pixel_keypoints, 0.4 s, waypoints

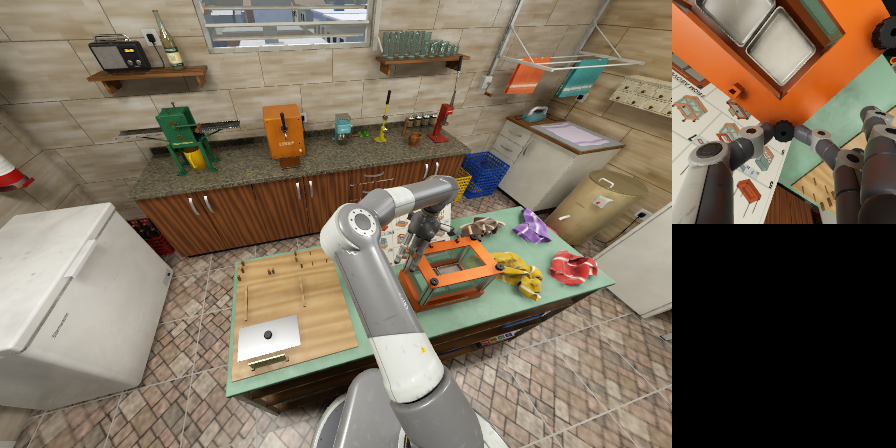R 315 91 886, -1 71 71, -59 56 -58, 23, tips 0 -24 176, 30 100 175, 0 22 177, -30 102 174. Base. Camera 936, 0 -70 -72

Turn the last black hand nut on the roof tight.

R587500498576525505581541489t500495500i500507495m500504500r500507495 B500500500
